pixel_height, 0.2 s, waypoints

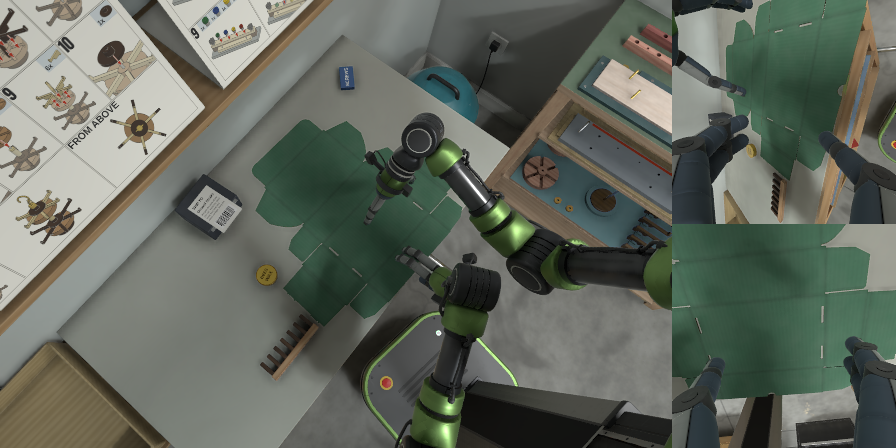R 120 1040 373, 0 100 0, 67 0 74, 126, tips 0 -75 146, 12 74 147, -12 74 147. L 170 1009 196, -47 74 48, 57 67 -47, 77, tips 0 47 146, 12 -46 147, -12 -46 147. Base. Camera 1159, -1 96 28, 100 1 0

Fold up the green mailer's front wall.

R384204061t500500500m500500500 L409270104494500500482t500491500i500509500m500509500 B500500500
